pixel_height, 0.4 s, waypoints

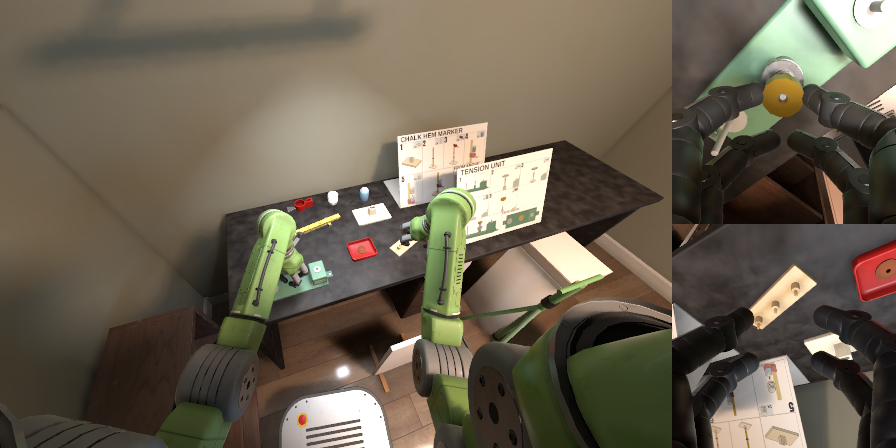R 248 589 435, 5 92 39, -99 0 13, 39, tips 18 -28 147, 18 28 147, -18 28 146, -18 -27 146. L -142 691 359, 0 100 0, 89 0 -46, 21, tips 18 18 146, 18 -20 146, -18 -10 144, -18 10 143. Base. Head -8 50. Camera 770, 0 77 64, 100 0 0

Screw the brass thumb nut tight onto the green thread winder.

R416238181500500500499t500501500i500500500m500499500r500500500 L288273079500607500484t500490497i500518494m500509497r500492497 B500500500
